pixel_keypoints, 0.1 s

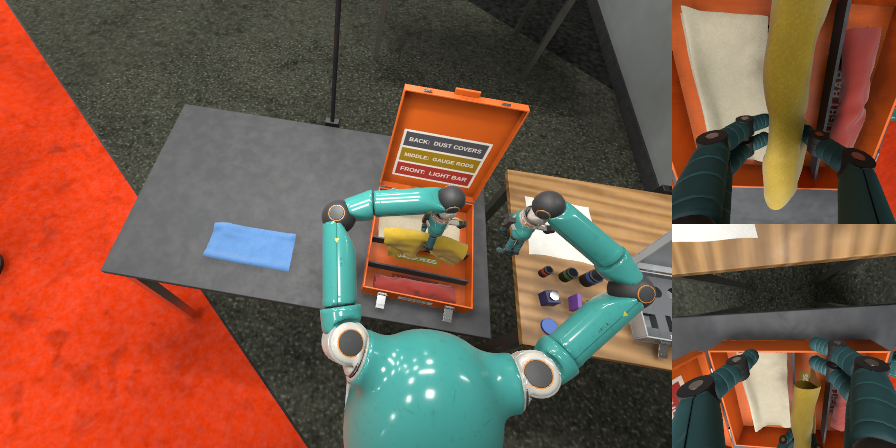R 520 46 1071, -3 40 92, -18 90 -39, 55, tips 0 -37 145, 12 36 147, -12 36 146. L 292 46 1111, -4 47 88, -19 86 -47, 28, tips 0 23 146, 12 -21 147, -12 -22 147. Base. Camera 1124, 5 -46 -89

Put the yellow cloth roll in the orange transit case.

R686498500665502501666540498t500500500i500500500m500500500 L600493507588526510589513503t500468485i500525490m500525490 B500500500
